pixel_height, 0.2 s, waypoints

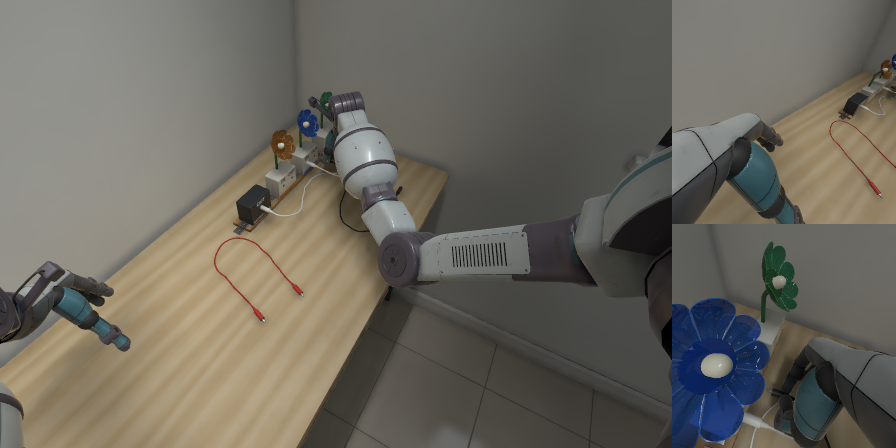R 7 752 997, -37 92 -12, 49 31 81, 0, tips 24 43 133, 27 68 136, 9 56 78. L -371 616 353, 45 88 13, 61 -20 -77, 119, tips 22 14 152, 30 -130 154, 6 -130 154. Base. Camera 795, 3 72 69, 100 -4 0

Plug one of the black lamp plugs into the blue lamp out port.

R327161045501501499500t501507497i501493496m500500500 L109315180 B500500500
